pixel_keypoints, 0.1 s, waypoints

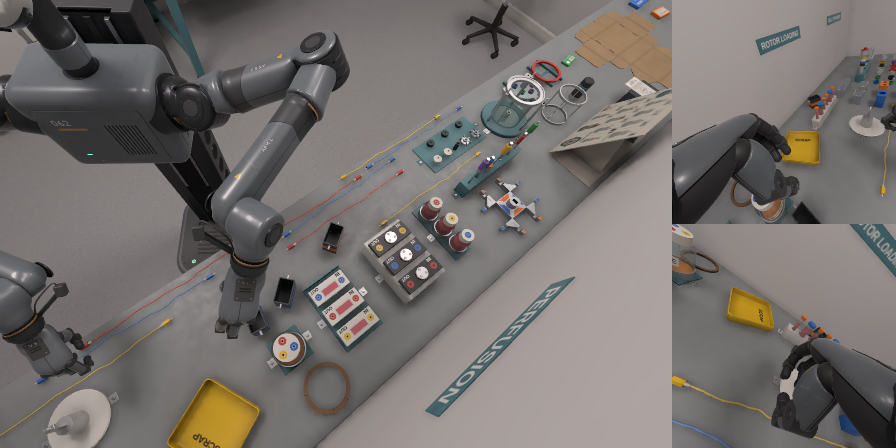R -600 310 760, -5 40 92, 47 82 -33, 9, tips 17 29 107, 26 64 109, 6 44 75, -13 40 67. L -218 170 634, -42 38 82, -6 -92 39, 32, tips 17 -22 123, 26 -71 125, 6 -71 124, -13 -40 67. Base. Camera 1780, 6 -40 -92

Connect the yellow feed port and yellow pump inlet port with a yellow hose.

R230689561262681553266701551t500500500i500500500m500500500r500500501 L399610499391604501388649497t500500501i500500500m500500500r500500500 B500500500
